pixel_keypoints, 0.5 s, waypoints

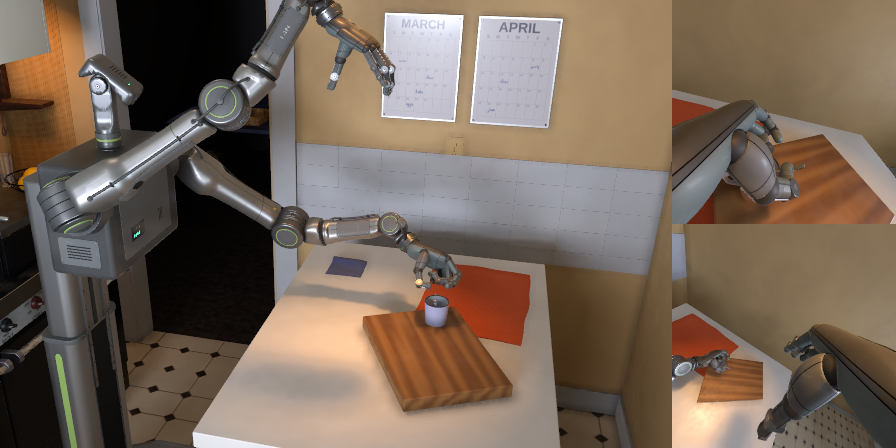R 56 -326 1597, -1 92 39, 97 10 -22, 114, tips 18 -13 147, 25 124 148, 5 125 149, -15 125 145, -33 123 122. L 289 186 1901, 2 87 -49, -100 0 -2, 21, tips 20 -28 128, 20 -83 130, 7 -52 88, -12 -49 77, -26 -46 71. Camera 1992, 1 -92 -39

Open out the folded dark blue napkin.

R524215500 L597517503591574503609574504t499504500i499496500m500500500r500501500l501500500
